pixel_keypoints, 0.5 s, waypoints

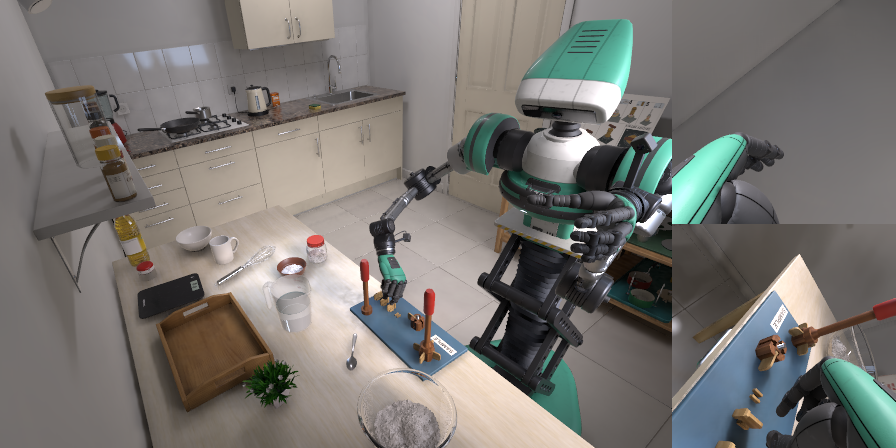R 166 232 1169, -23 92 33, 50 40 -77, 6, tips 15 32 125, 16 62 125, 6 43 74, -10 40 66, -22 39 60. L 313 -16 530, -100 -1 -4, -3 -37 93, 96, tips 15 12 123, 21 -106 124, 4 -106 125, -13 -107 122, -28 -104 102. Base. Camera 855, -8 -87 -49

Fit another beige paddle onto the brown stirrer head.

R561561505548608504554615504t500500500i500500500m500500499r500500500l500500500 L800483501698462499745504500 B500500500
